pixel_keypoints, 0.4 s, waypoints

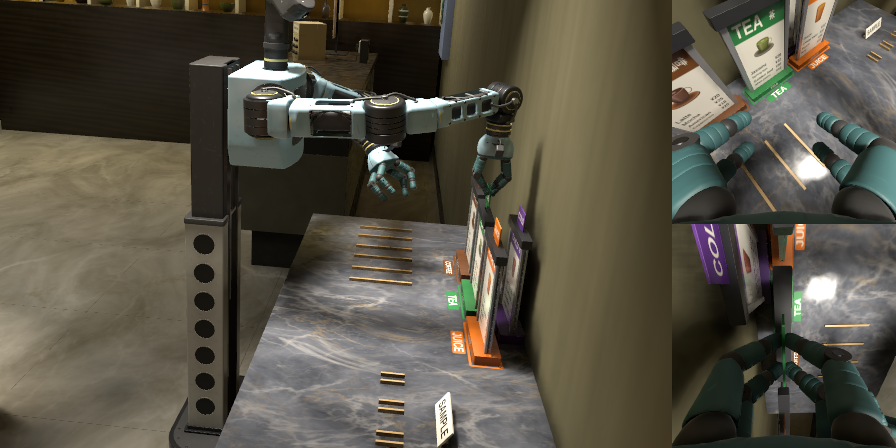R 373 -87 1703, -7 93 35, -99 -10 8, 0, tips 18 -7 130, 19 6 130, -19 7 131, -19 -7 131. L 168 -82 1860, 43 87 -25, -75 19 -63, 63, tips 18 40 124, 19 -40 124, -19 -40 123, -19 40 124. Base. Camera 782, 5 -94 -34

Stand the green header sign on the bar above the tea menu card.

R658376501655448501647447501t500510495i500483491m500480489r500520489 L542396500552457501571449499t500500500i500500500m500500500r500500500 B500500500
